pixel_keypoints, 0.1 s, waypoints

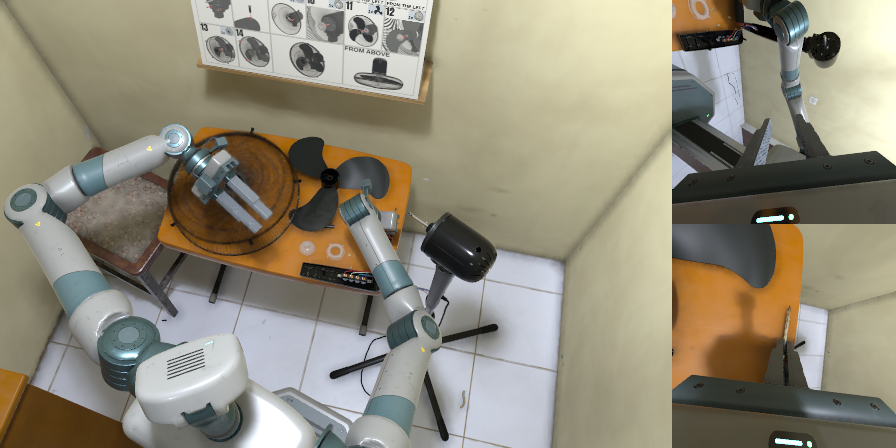R 153 17 1748, 39 19 90, 91 8 -41, 4. L -172 -9 1393, 73 69 2, 52 -54 -67, 46. Base. Camera 2259, -3 -44 -90

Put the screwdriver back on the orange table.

R538495500549507499554508501 L385439501430481500418504500 B500500500
